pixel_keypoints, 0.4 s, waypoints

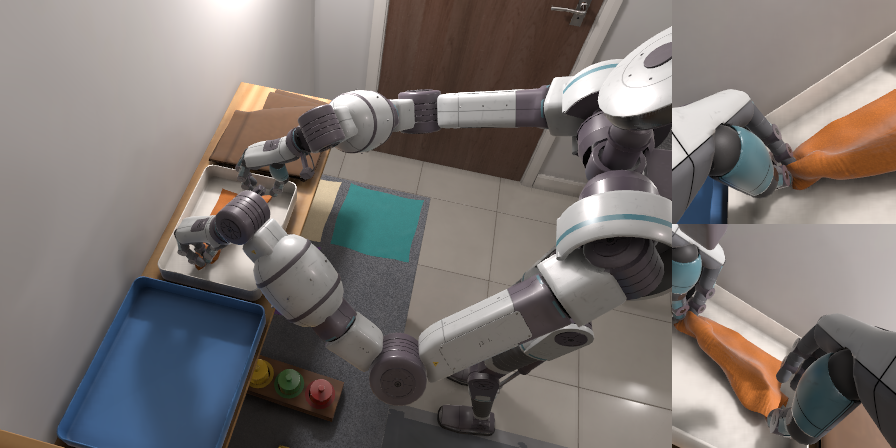R -178 -88 1411, -14 58 80, -96 -27 3, 36, tips 21 30 153, 30 86 155, 6 86 155. L -301 72 1344, -6 57 82, 97 22 -9, 0, tips 18 -52 153, 31 -66 155, 6 -63 156. Base. Camera 1522, 4 -58 -82

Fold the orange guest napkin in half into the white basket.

R410384495424440495402432497t500500500i500500500m500500500 L362501500373546500365543500t507469486i497521491m501513492 B500500500
